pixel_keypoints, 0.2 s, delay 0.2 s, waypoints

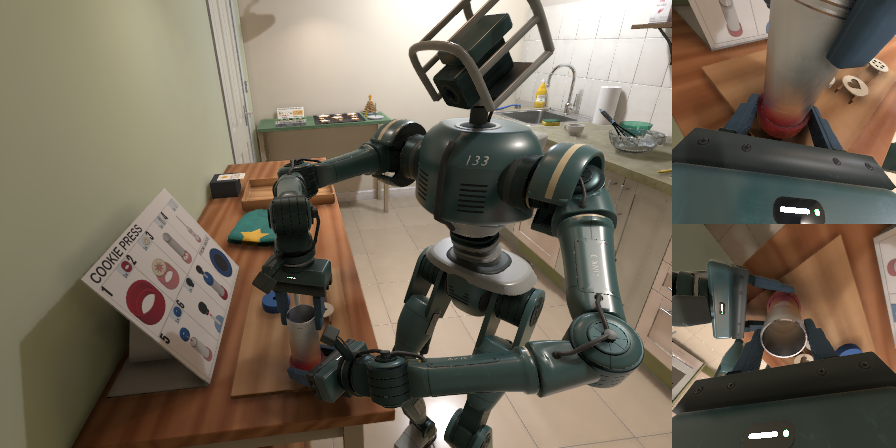R -62 174 679, 5 90 43, -96 -7 26, 55. L -53 266 720, -64 14 75, 68 -35 65, 67. Base. Camera 582, -5 -90 -44

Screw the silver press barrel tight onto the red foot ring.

R459557500478651484454630515 L513717500486686496457721504 B499500500
